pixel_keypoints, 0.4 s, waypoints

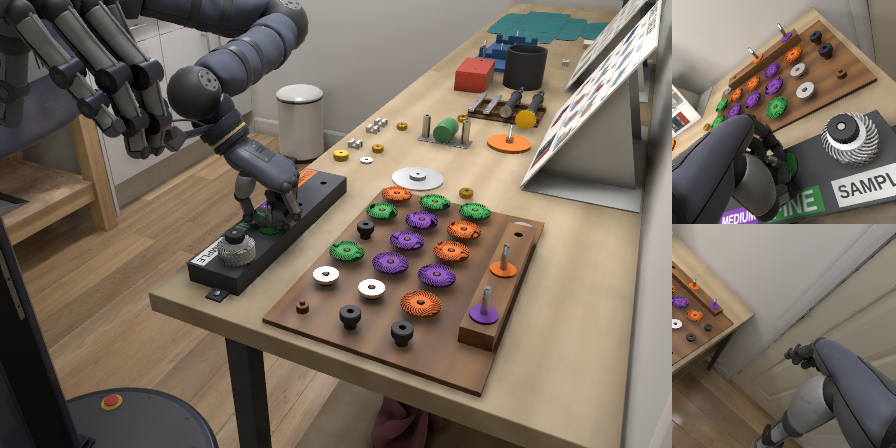R -172 -71 390, 1 86 51, 96 13 -24, 96, tips 15 -12 123, 21 106 124, 4 106 125, -13 107 122, -28 104 102. L -93 9 850, 2 87 50, -96 -12 25, 0, tips 17 -35 105, 19 -55 107, 6 -45 64, -10 -42 57, -22 -41 53. Base. Camera 472, -1 -86 -51

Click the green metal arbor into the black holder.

R204098497181336498327361498 L431405504432514505442517507t500496499i500505500m500501501r500500500l501500500 B500500500
